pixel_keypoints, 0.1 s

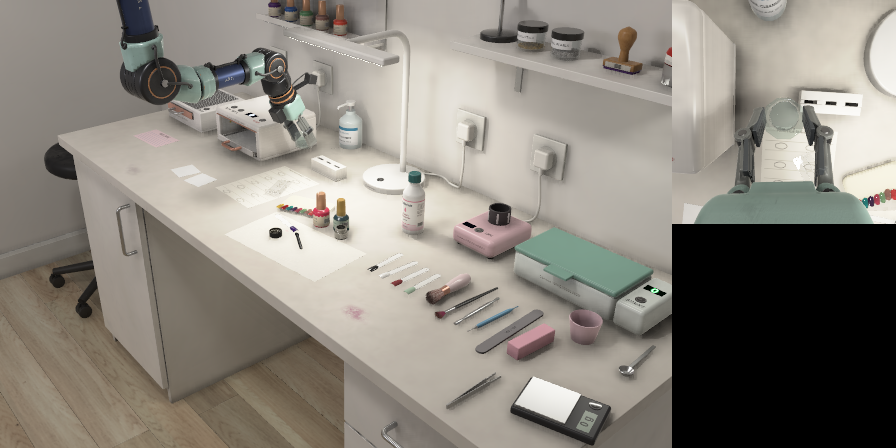R -84 -221 1880, 32 65 69, 70 33 -63, 48. Base. Camera 1511, -1 -89 -46

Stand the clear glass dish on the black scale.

R436320479447370478462379479 B500500500
